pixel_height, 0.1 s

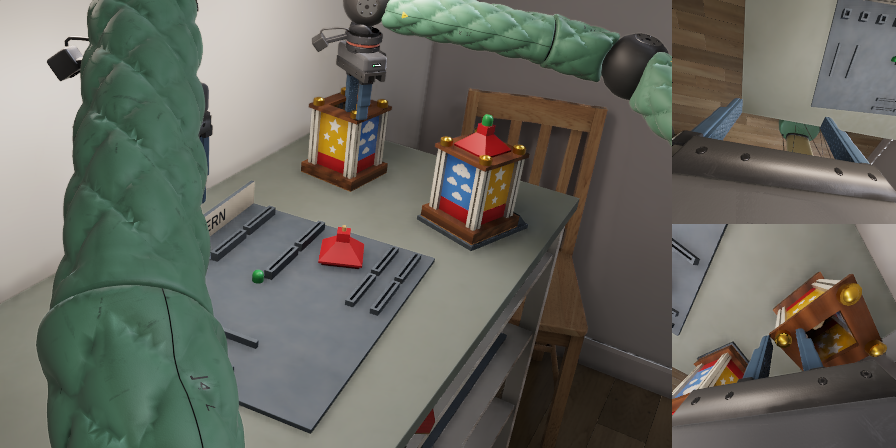R 85 543 1446, 0 100 0, -46 0 89, 34. L -144 369 664, 0 100 0, 52 0 85, 110. Base. Camera 709, 4 48 87, 100 -8 0

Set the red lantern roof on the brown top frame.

R356103179500502500500 L153211340
